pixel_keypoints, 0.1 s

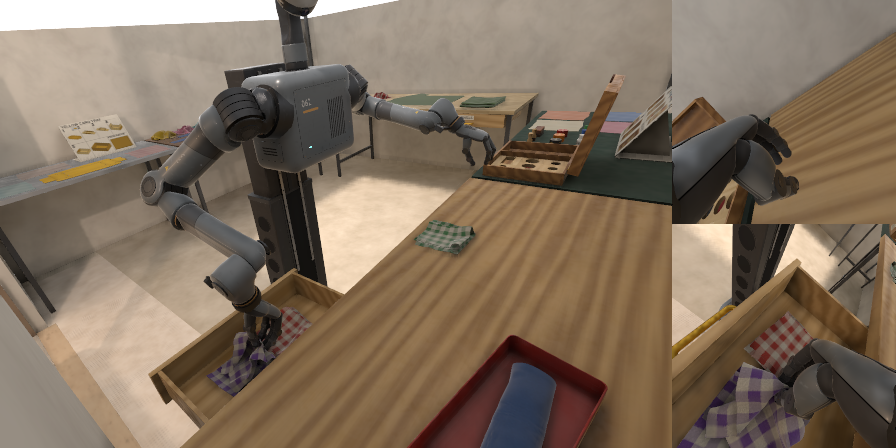R -194 292 834, -14 97 18, 62 -6 78, 2, tips 16 40 122, 24 57 124, 6 59 125, -13 52 121. L 506 -223 1180, 29 89 36, -84 6 53, 28, tips 17 -25 124, 26 -69 125, 6 -69 125, -15 -69 121. Base. Camera 1379, -11 -88 -47

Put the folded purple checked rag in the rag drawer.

R434605523426672523430670516t503522491i499486494m500492497r500500500 L637354500633406502651403498t500500500i500500500m500500500r500500500 B500500500
